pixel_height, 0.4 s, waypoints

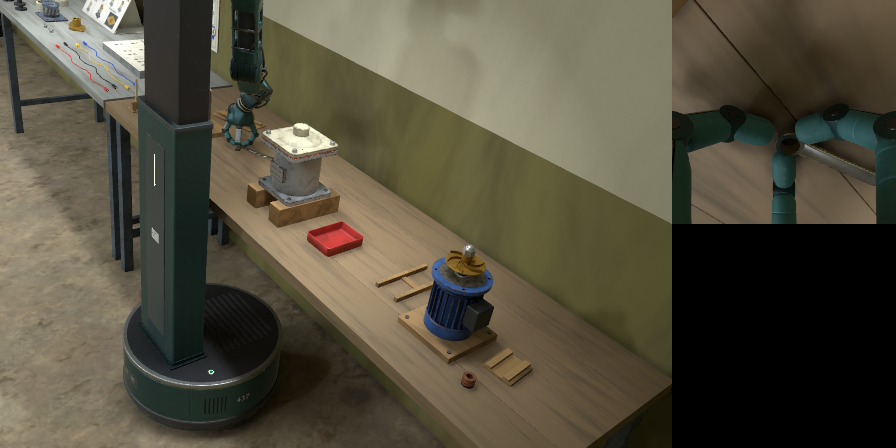R -207 988 2118, 0 100 0, 87 0 -48, 20, tips 0 -17 135, 16 9 136, -17 10 136. Base. Camera 986, 7 51 86, 99 -13 0

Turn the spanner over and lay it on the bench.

R238144007500500500485t500500500i495497497m505497497 B500500500
